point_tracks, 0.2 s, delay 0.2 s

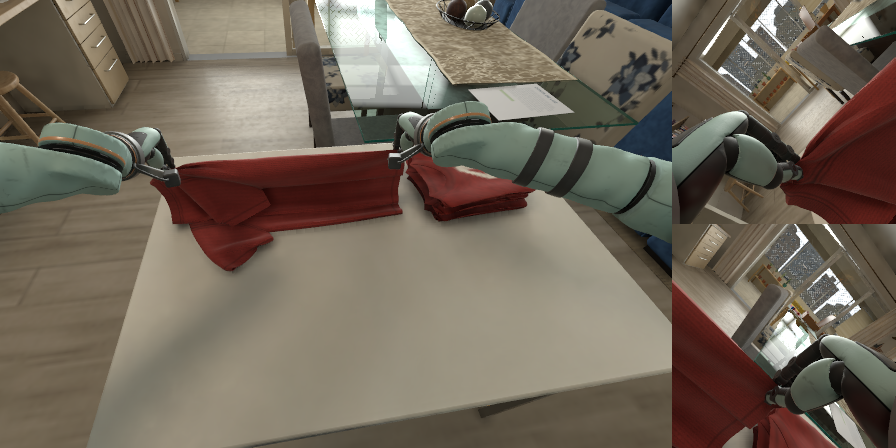R 124 -146 595, -8 33 94, -14 -94 32, 0, tips 13 29 105, 18 41 105, 3 42 106. L -302 -103 543, -8 33 94, 13 94 -32, 0, tips 13 -29 105, 18 -42 105, 3 -42 106. Base. Head -8 38. Camera 504, 3 -64 -77
0: (418.9, 105.9, 0.482)
1: (399.0, 152.9, 0.592)
2: (397.0, 144.2, 0.598)
3: (0.013, 0.029, 0.105)
4: (0.018, 0.041, 0.105)
5: (0.003, 0.042, 0.106)
10: (128.8, 121.8, 0.430)
11: (165.9, 170.1, 0.540)
12: (166.5, 160.4, 0.546)
13: (0.013, -0.029, 0.105)
14: (0.018, -0.042, 0.105)
15: (0.003, -0.042, 0.106)
base: (0.000, 0.000, 0.000)
head: (-0.139, 0.665)

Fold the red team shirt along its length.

0: (421.1, 125.2, 0.481)
1: (400.6, 167.8, 0.592)
2: (398.6, 158.8, 0.598)
3: (0.019, 0.073, 0.077)
4: (0.015, 0.014, 0.088)
5: (0.005, 0.026, 0.096)
10: (130.6, 143.3, 0.430)
11: (167.3, 186.4, 0.540)
12: (167.8, 176.4, 0.546)
13: (0.019, -0.074, 0.077)
14: (0.014, -0.013, 0.087)
15: (0.005, -0.026, 0.096)
